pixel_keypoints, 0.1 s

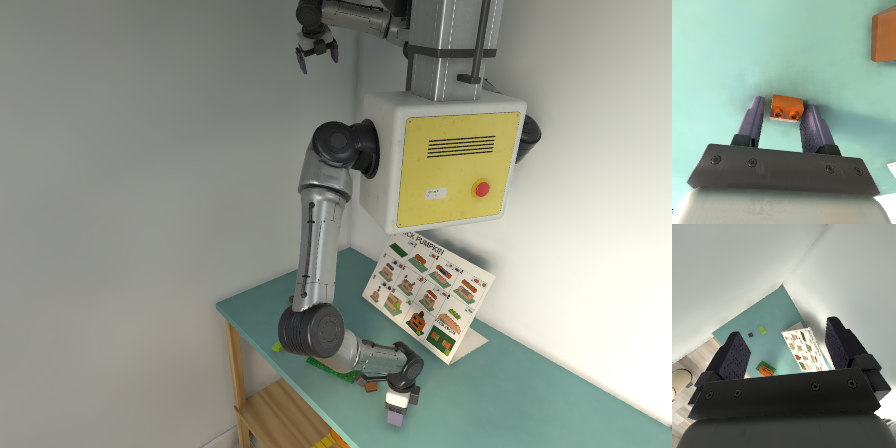R -54 -504 1336, 10 53 84, 92 -37 13, 94. L 161 489 1119, -2 90 44, 35 -41 84, 46. Base. Camera 947, 2 -90 -44

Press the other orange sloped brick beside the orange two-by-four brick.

L564727500561771485559784515 B500500500
